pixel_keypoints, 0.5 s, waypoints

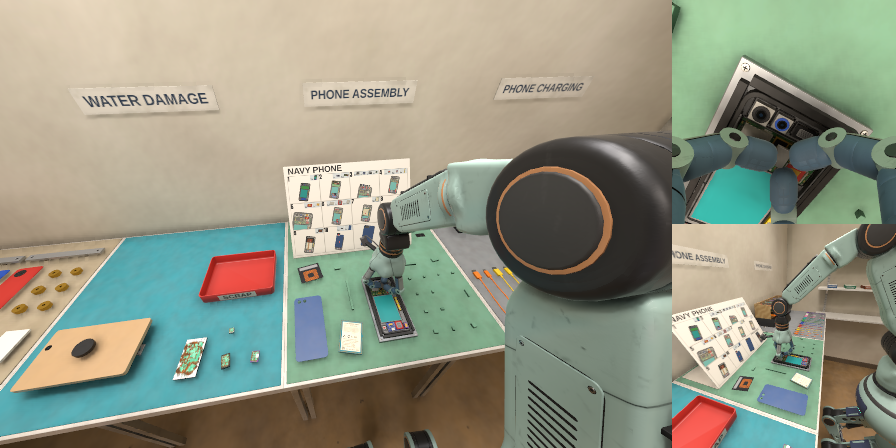R 136 181 654, 0 77 63, 99 -10 12, 10, tips 0 -14 132, 11 6 132, -11 6 132. Base. Camera 576, 0 -77 -64

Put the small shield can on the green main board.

R550552505541594506548593504t500503498i496498497m504498497 B500500500
